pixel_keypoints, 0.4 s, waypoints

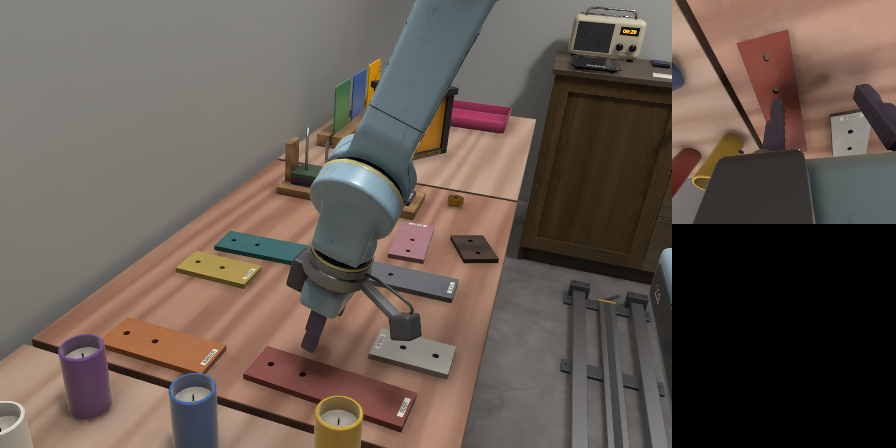R -25 125 667, -27 82 50, 39 -38 84, 68. Base. Camera 459, 5 -90 -44

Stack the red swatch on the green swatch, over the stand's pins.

R497599451450769452485695457 B500500500
